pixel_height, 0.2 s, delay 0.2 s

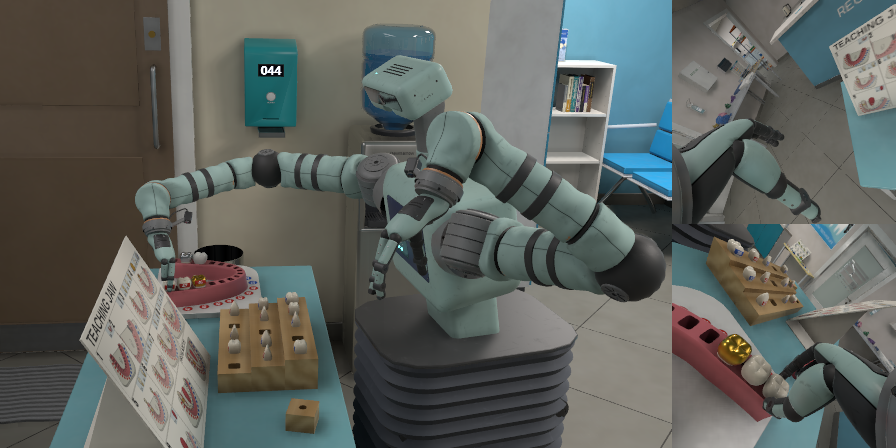R -363 670 1547, 0 100 0, 32 0 -95, 17, tips 13 19 104, 13 58 105, 6 38 52. L 96 376 907, 0 100 0, 69 0 73, 81, tips 13 10 103, 18 -89 104, 3 -90 105. Base. Camera 736, 1 32 95, 100 -3 0

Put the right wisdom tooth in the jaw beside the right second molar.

R168276083500498500509t500494500i500506500m500499505 L399277360 B500500500
